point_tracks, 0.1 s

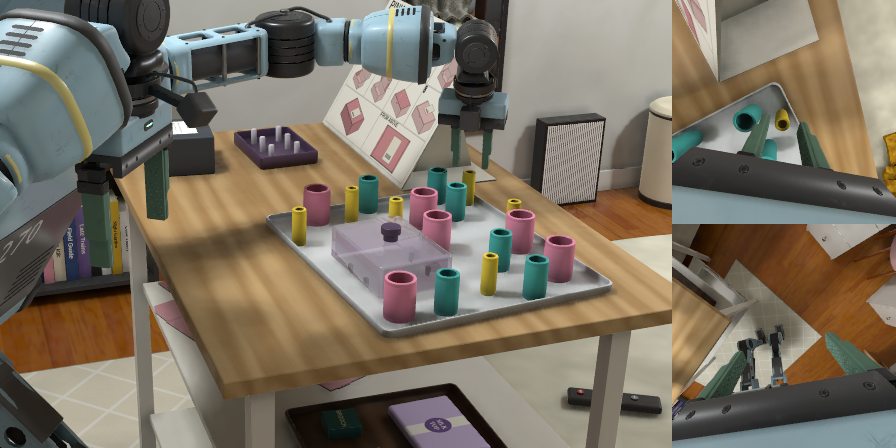R -196 5 1042, -2 92 38, -28 37 -89, 110. L 232 -111 1868, 3 84 53, 97 11 -22, 39. Base. Camera 698, 2 -92 -38
0: (122.5, 107.5, 0.996)
1: (158.2, 204.5, 1.100)
2: (97.8, 254.9, 0.984)
10: (472.9, 94.9, 1.804)
11: (487.0, 160.1, 1.862)
12: (453.1, 156.7, 1.875)
base: (0.000, 0.000, 0.000)

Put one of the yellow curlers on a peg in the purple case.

0: (122.3, 107.7, 0.995)
1: (158.1, 204.7, 1.099)
2: (97.6, 255.2, 0.984)
10: (471.5, 108.6, 1.814)
11: (484.0, 172.9, 1.872)
12: (454.1, 170.0, 1.884)
